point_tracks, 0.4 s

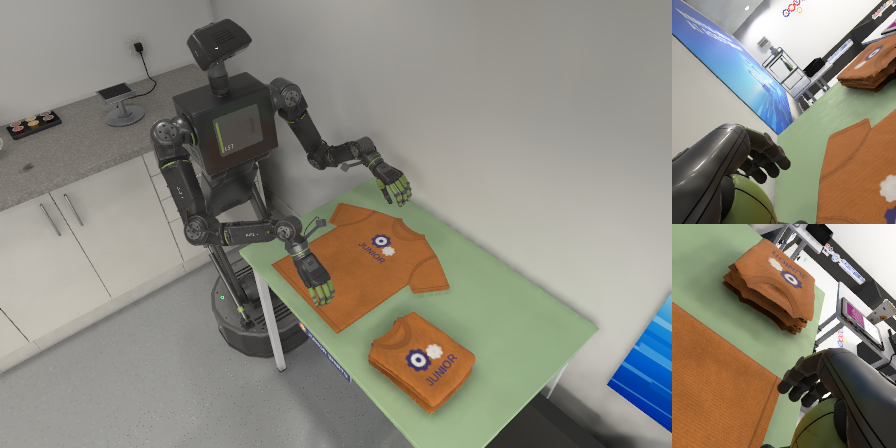R -44 204 1404, 8 76 65, 62 47 -63, 52, tips 15 14 124, 21 80 125, 4 80 125, -12 81 122, -27 83 109. L 203 -77 1599, 38 87 32, -45 -13 88, 52, tips 15 -13 125, 21 -80 125, 4 -80 125, -12 -81 122, -27 -83 109. Base. Camera 1986, -4 -73 -68
0: (316.2, 262.8, 1.327)
1: (313.2, 284.2, 1.427)
2: (327.6, 297.7, 1.382)
3: (0.015, 0.014, 0.124)
4: (0.021, 0.080, 0.125)
5: (0.004, 0.080, 0.125)
6: (-0.012, 0.081, 0.122)
7: (-0.027, 0.083, 0.109)
10: (381.9, 168.7, 1.561)
11: (388.4, 199.6, 1.631)
12: (400.3, 201.3, 1.568)
13: (0.015, -0.013, 0.125)
14: (0.021, -0.080, 0.125)
15: (0.004, -0.080, 0.125)
16: (-0.012, -0.081, 0.122)
17: (-0.027, -0.083, 0.109)
base: (0.000, 0.000, 0.000)

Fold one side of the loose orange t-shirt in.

0: (318.0, 268.3, 1.334)
1: (314.4, 288.4, 1.436)
2: (328.9, 302.4, 1.392)
3: (0.015, 0.013, 0.124)
4: (0.021, 0.081, 0.125)
6: (-0.012, 0.080, 0.122)
7: (-0.027, 0.083, 0.110)
10: (398.8, 181.2, 1.538)
11: (399.6, 209.8, 1.622)
12: (413.5, 215.0, 1.564)
14: (0.021, -0.081, 0.126)
15: (0.004, -0.080, 0.126)
17: (-0.027, -0.082, 0.109)
